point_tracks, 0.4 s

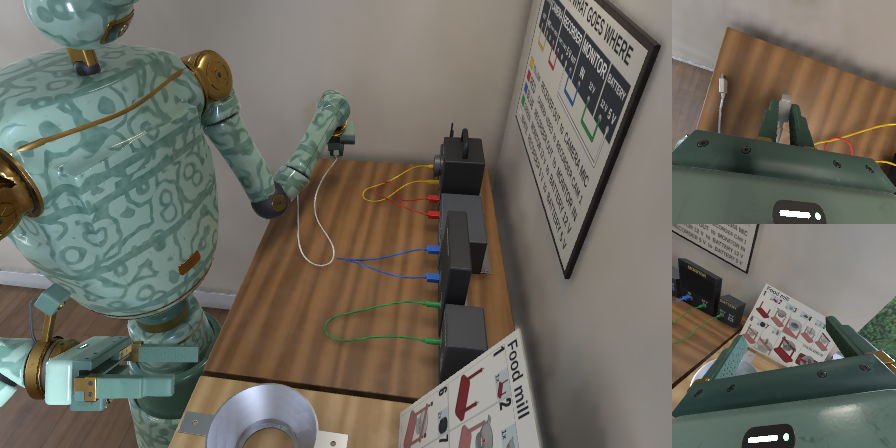R -186 168 545, 100 3 7, 7 0 -100, 110. L 1 -215 1381, 4 39 92, 100 3 -6, 16. Base. Camera 1632, -3 -78 -62
0: (69.7, 366.3, 0.537)
1: (189.5, 351.6, 0.610)
2: (159.3, 385.9, 0.481)
10: (333.7, 126.8, 1.271)
11: (341.5, 150.4, 1.380)
12: (329.4, 150.2, 1.382)
base: (0.000, 0.000, 0.000)

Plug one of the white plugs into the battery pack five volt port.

0: (69.4, 366.2, 0.537)
1: (189.3, 351.5, 0.610)
2: (159.0, 385.8, 0.481)
10: (352.2, 138.6, 1.201)
11: (364.6, 164.4, 1.302)
12: (358.2, 162.6, 1.310)
